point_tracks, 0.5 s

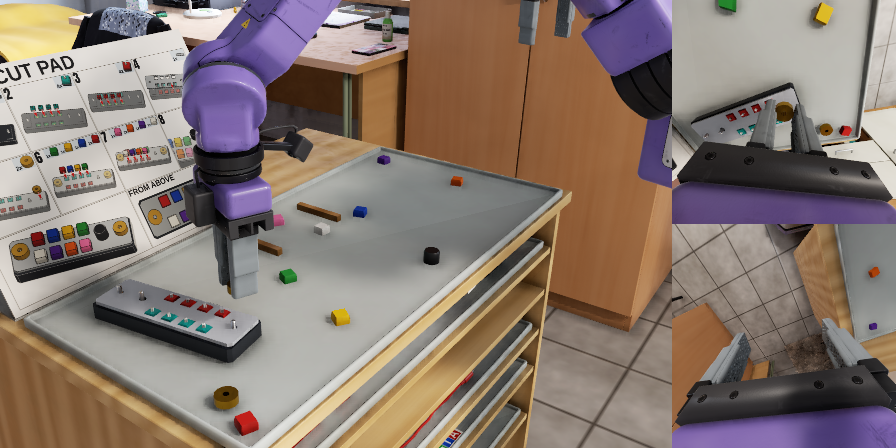R 372 -338 1259, 1 90 43, -77 28 -57, 94. L -107 59 771, 0 90 43, 51 37 -78, 23. Base. Camera 469, -1 -90 -43
0: (552.9, -39.3, 1.208)
1: (563.3, 28.6, 1.292)
2: (524.4, 36.6, 1.227)
10: (229.5, 174.5, 0.719)
11: (245.1, 286.1, 0.754)
12: (229.0, 268.9, 0.788)
base: (0.000, 0.000, 0.000)

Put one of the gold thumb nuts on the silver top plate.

0: (553.0, -39.2, 1.208)
1: (563.4, 28.7, 1.292)
2: (524.5, 36.7, 1.227)
10: (222.2, 191.6, 0.708)
11: (238.0, 297.3, 0.755)
12: (223.0, 292.3, 0.765)
